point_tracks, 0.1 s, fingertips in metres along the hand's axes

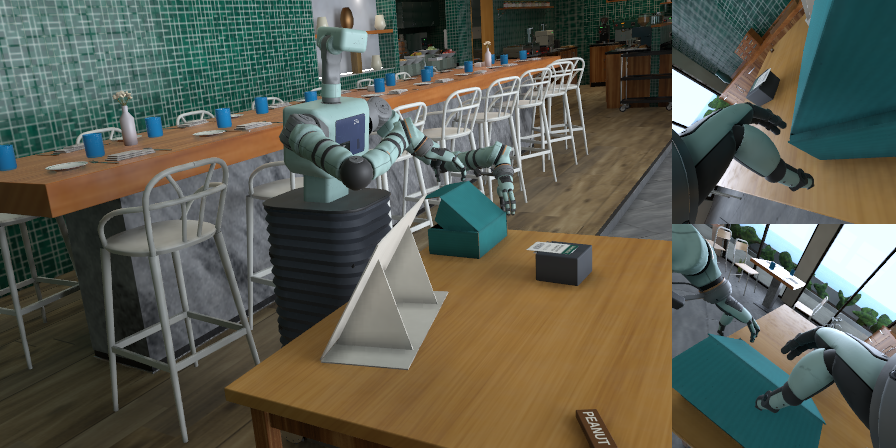R 354 -144 2024, 31 83 46, 87 -5 -50, 65, tips 12 1 105, 18 78 105, 4 78 105. L 546 -43 2103, 10 99 12, -1 -12 99, 70, tips 13 2 104, 18 -81 105, 4 -81 105. Base. Camera 642, -10 -96 -26
0: (440.6, 141.8, 1.969)
1: (437.0, 177.6, 2.045)
2: (463.1, 175.2, 2.003)
3 thumb: (0.012, 0.001, 0.105)
4 index: (0.018, 0.078, 0.105)
5 middle: (0.004, 0.078, 0.105)
10: (503.0, 172.3, 2.088)
11: (501.7, 208.3, 2.147)
12: (509.4, 211.1, 2.058)
13 thumb: (0.013, 0.002, 0.104)
14 index: (0.018, -0.081, 0.105)
15 middle: (0.004, -0.081, 0.105)
base: (0.000, 0.000, 0.000)

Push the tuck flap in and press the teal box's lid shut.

0: (438.8, 142.7, 1.980)
1: (435.9, 177.6, 2.059)
2: (461.1, 176.4, 2.011)
10: (502.2, 175.5, 2.085)
11: (501.0, 211.3, 2.145)
12: (508.6, 214.4, 2.056)
